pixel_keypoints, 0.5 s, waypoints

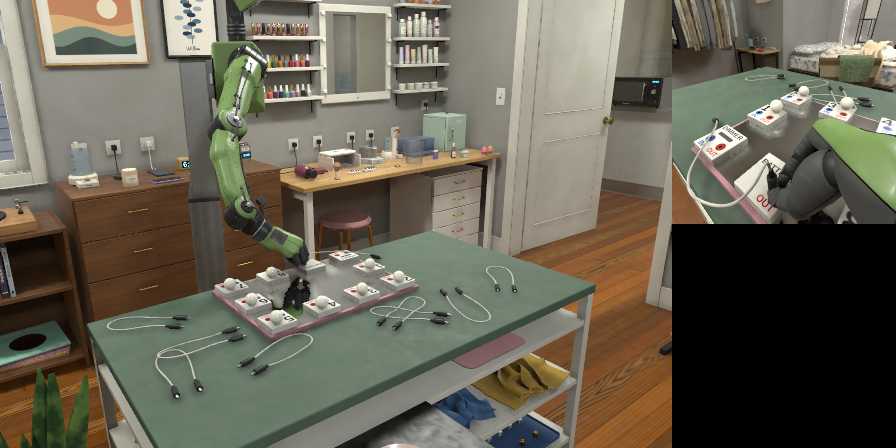R -98 105 1488, 29 66 69, 86 13 -49, 0, tips 19 37 124, 17 55 124, 6 45 63, -10 43 56. Base. Camera 1415, -2 -96 -29

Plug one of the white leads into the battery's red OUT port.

R449514502460555503469558501t499495500i499506501m500499500r500500500 B500500500
